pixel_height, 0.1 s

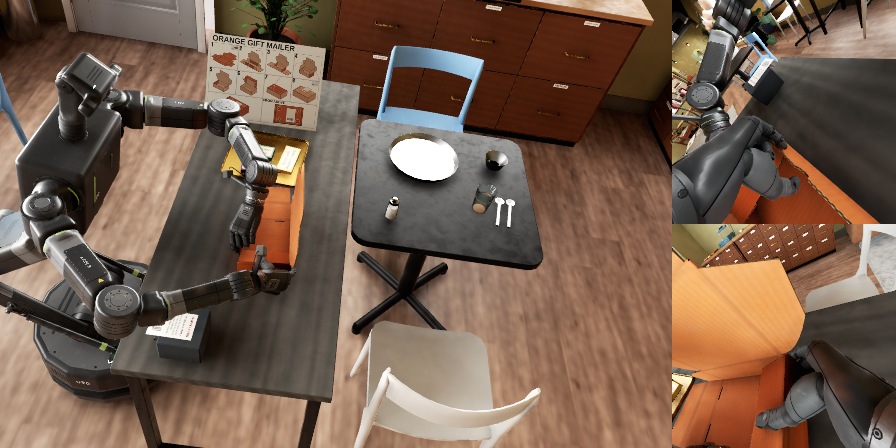R 0 1334 1024, -6 48 87, 94 31 -11, 60, tips 24 -5 124, 14 97 126, 6 43 74, -10 41 66, -21 39 60. L -108 1321 1082, 7 100 -5, 40 2 92, 29, tips 15 -15 125, 16 -74 126, 6 -43 74, -10 -40 66, -22 -39 59. Base. Camera 1385, 10 74 67, 99 -13 0

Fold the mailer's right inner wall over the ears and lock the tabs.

R276265041499500498484t490508501i501494501m500500499r500500499l500501499 L242244071512501489489t500491500i498505500m500500501r500500500l500500500 B500500500
